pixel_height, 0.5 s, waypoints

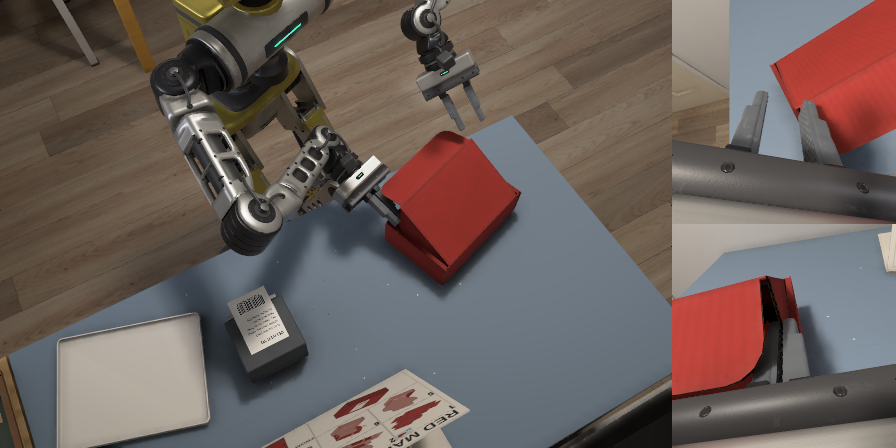R 79 1137 617, 70 27 -66, -69 2 -73, 2. L 225 1041 782, 47 63 -62, -86 47 -18, 31. Base. Camera 1235, -3 88 47, 100 4 0

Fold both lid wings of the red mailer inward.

R395217097501500500498 L456129202532527494516 B500500500
